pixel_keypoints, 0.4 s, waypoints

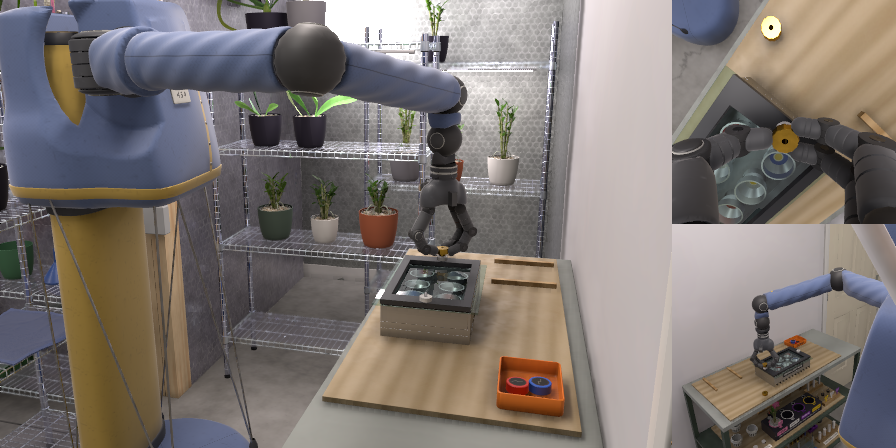R 244 67 1462, 2 97 25, 94 -11 34, 17, tips 0 -23 158, 15 17 160, -15 18 160. Base. Camera 551, -1 -97 -26

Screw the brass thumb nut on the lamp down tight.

R605466500599542504609542496t500509496i500494497m500493496
